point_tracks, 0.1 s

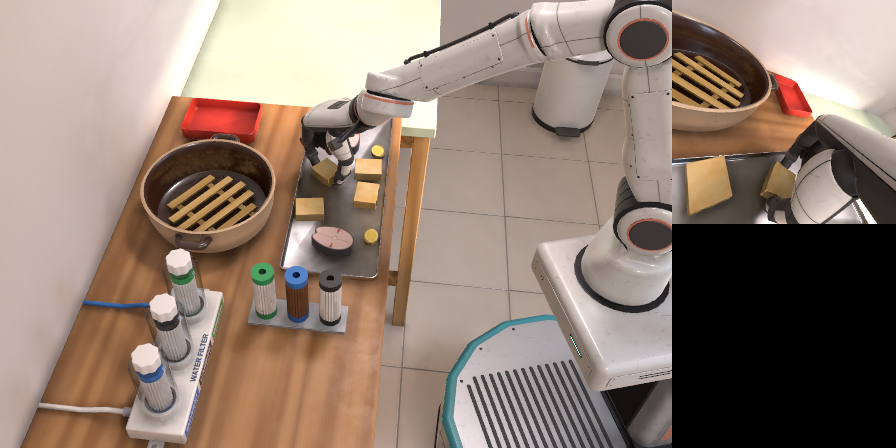R -18 -113 1469, 0 66 75, -68 -55 48, 27, tips 21 34 176, 22 102 178, 9 62 99, -14 58 88, -31 57 80. Base. Camera 1048, 1 -67 -74
0: (326.1, 122.5, 1.379)
1: (334.3, 173.4, 1.458)
2: (318.6, 161.5, 1.481)
3: (0.021, 0.034, 0.176)
4: (0.022, 0.102, 0.178)
5: (0.009, 0.062, 0.099)
6: (-0.014, 0.058, 0.088)
7: (-0.031, 0.057, 0.080)
base: (0.000, 0.000, 0.000)

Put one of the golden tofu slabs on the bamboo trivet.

0: (324.5, 108.3, 1.351)
1: (332.2, 160.5, 1.432)
2: (317.1, 149.5, 1.452)
3: (0.021, 0.035, 0.176)
4: (0.022, 0.100, 0.178)
7: (-0.030, 0.056, 0.080)
